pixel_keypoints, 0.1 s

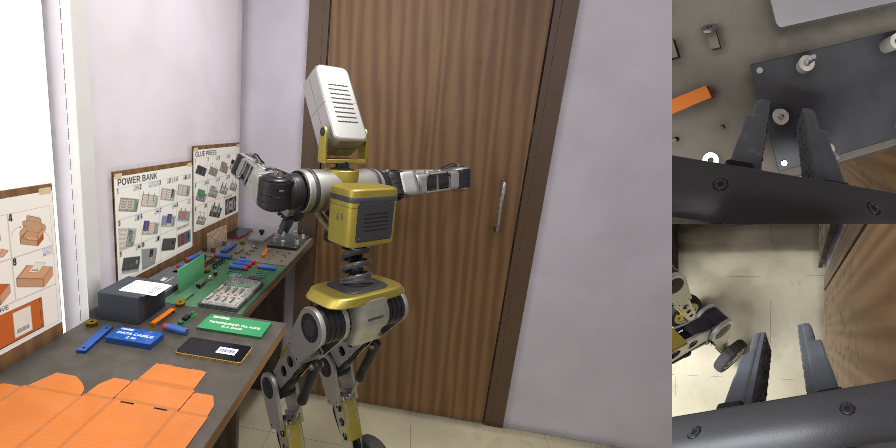R 104 -9 1793, -50 85 18, -4 -23 97, 25. L -211 26 1765, -41 79 45, 59 -14 79, 25. Base. Camera 515, 7 -97 -23

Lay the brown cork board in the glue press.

R539458500 L455464497448499497440502495 B500500500
